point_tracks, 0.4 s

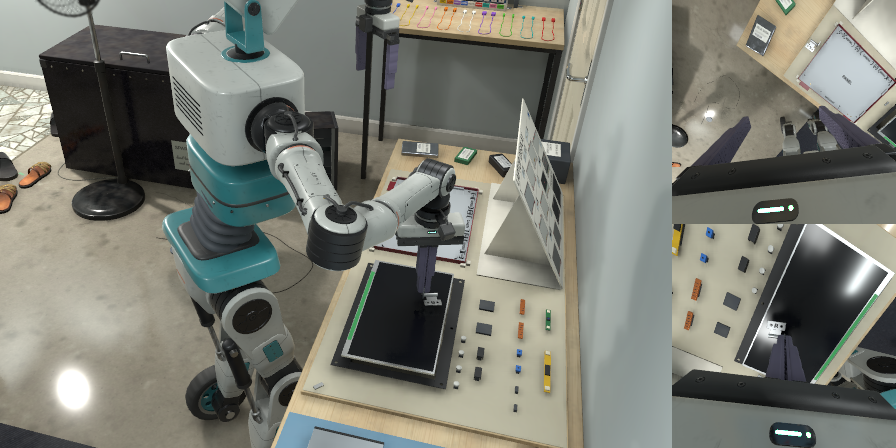R 182 126 1394, -1 82 57, -100 3 -5, 1. L 101 -390 1749, -1 82 58, 50 51 -70, 128. Base. Camera 1003, 1 -82 -58
0: (427.6, 237.0, 1.325)
1: (427.6, 283.6, 1.394)
2: (417.5, 283.9, 1.393)
10: (376.0, 28.2, 1.680)
11: (389.5, 83.7, 1.697)
12: (358.9, 63.8, 1.801)
base: (0.000, 0.000, 0.000)

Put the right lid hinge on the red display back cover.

0: (419.6, 216.3, 1.384)
1: (419.2, 261.0, 1.456)
2: (410.7, 263.0, 1.450)
10: (376.1, 28.2, 1.680)
11: (389.5, 83.7, 1.697)
12: (358.9, 63.9, 1.801)
